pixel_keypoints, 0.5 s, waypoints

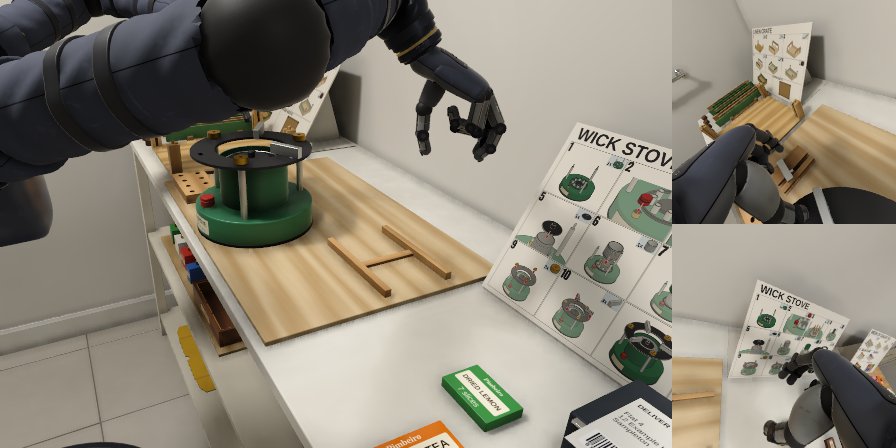R 158 -104 721, -2 90 44, 99 7 -11, 56, tips 15 11 124, 24 82 125, 6 82 126, -10 40 66, -21 39 60. L -187 -240 1123, 26 87 42, 8 42 -90, 52, tips 16 -1 125, 15 -92 126, 6 -44 73, -10 -41 63, -22 -40 57. Base. Camera 479, 2 -90 -43

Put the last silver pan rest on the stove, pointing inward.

R626248500t500500500i500500500m500500500l500500500 L367316585403382594400371582t499500500i500500500m500500501r500501502l501500502 B500500500
